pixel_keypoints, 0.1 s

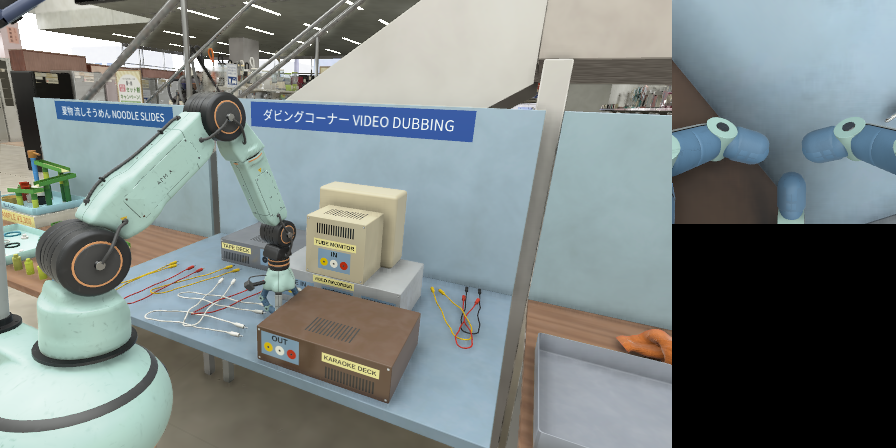R -160 262 1149, -1 96 27, -7 -28 96, 24, tips 0 -19 132, 18 10 132, -14 14 132. Base. Camera 622, 4 -96 -29

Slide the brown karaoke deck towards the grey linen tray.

R452583479451648477452634485t500496501i501500500m495495501 B500500500
